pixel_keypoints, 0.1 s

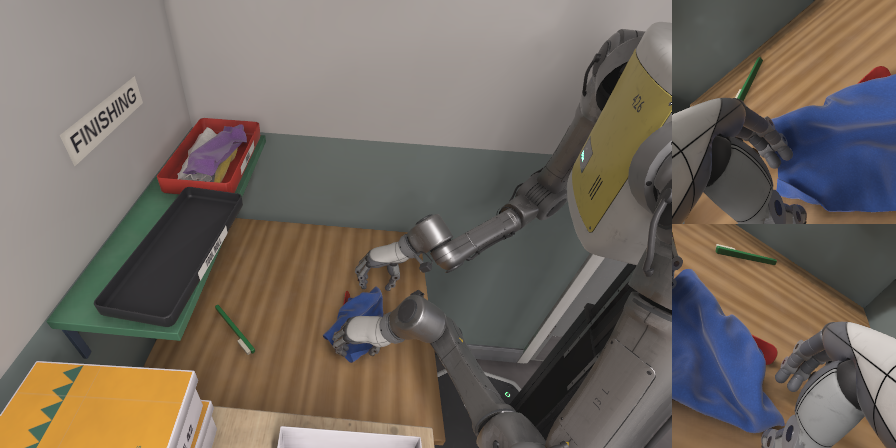R 114 172 1079, -8 79 61, -98 -18 10, 50, tips 13 18 134, 25 84 135, 7 84 135, -11 84 131. L 57 301 942, -5 71 70, 97 21 -15, 48, tips 13 -19 134, 25 -83 135, 7 -83 135, -11 -83 131. Base. Camera 885, 4 -75 -66

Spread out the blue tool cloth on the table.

R545546507552597505525589506t500500500i500499500m500500500r500500500 L527646507536689507509678507t500500500i500500500m500500500r500499500
